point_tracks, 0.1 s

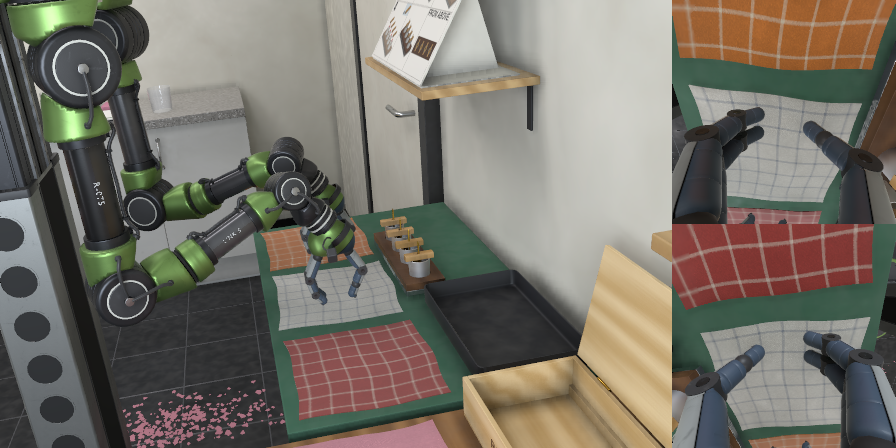R 3 136 1384, 10 92 37, -99 14 -7, 42, tips 0 -30 146, 12 29 147, -12 29 147. L -16 56 1583, 10 92 37, 98 -14 10, 42, tips 0 30 145, 12 -29 147, -12 -29 147. Base. Camera 695, -10 -92 -37
0: (329.9, 235.8, 1.340)
1: (351.7, 288.9, 1.386)
2: (320.7, 293.6, 1.382)
3: (0.000, -0.030, 0.146)
4: (0.012, 0.029, 0.147)
5: (-0.012, 0.029, 0.147)
10: (322.6, 198.1, 1.539)
11: (341.6, 245.6, 1.586)
12: (314.6, 249.6, 1.580)
13: (0.000, 0.030, 0.145)
14: (0.012, -0.029, 0.147)
15: (-0.012, -0.029, 0.147)
base: (0.000, 0.000, 0.000)

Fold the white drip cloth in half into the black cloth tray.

0: (331.4, 242.0, 1.348)
1: (353.1, 294.6, 1.394)
2: (322.1, 299.2, 1.390)
3: (0.000, -0.031, 0.146)
4: (0.012, 0.030, 0.147)
10: (321.0, 205.5, 1.544)
11: (339.9, 252.6, 1.591)
12: (313.1, 256.7, 1.585)
14: (0.012, -0.030, 0.147)
